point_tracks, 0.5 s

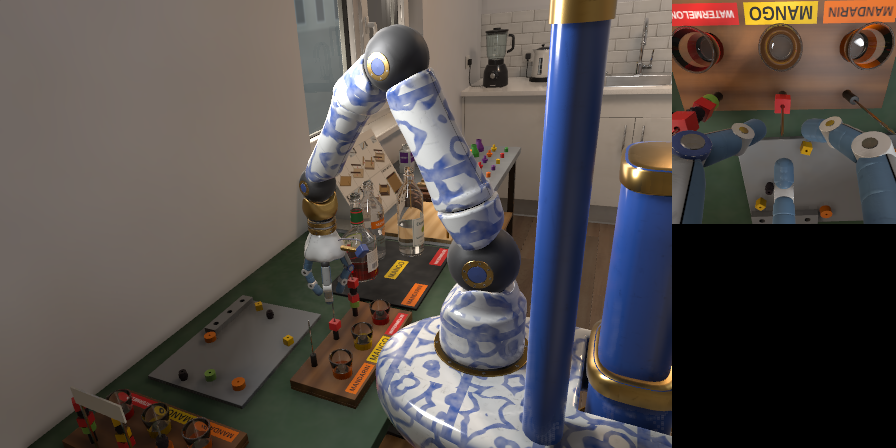R -15 149 1080, 9 91 40, -85 27 -44, 35, tips 0 -26 147, 22 13 147, -22 13 147. Base. Camera 707, -9 -92 -39
0: (322.9, 241.4, 1.033)
1: (338.8, 286.4, 1.092)
2: (317.2, 294.7, 1.068)
3: (0.000, -0.026, 0.147)
4: (0.022, 0.013, 0.147)
5: (-0.022, 0.013, 0.147)
base: (0.000, 0.000, 0.000)

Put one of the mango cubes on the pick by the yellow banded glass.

0: (282.2, 260.8, 1.062)
1: (300.9, 304.3, 1.118)
2: (277.6, 311.1, 1.101)
3: (0.000, -0.025, 0.146)
4: (0.023, 0.013, 0.147)
5: (-0.022, 0.012, 0.147)
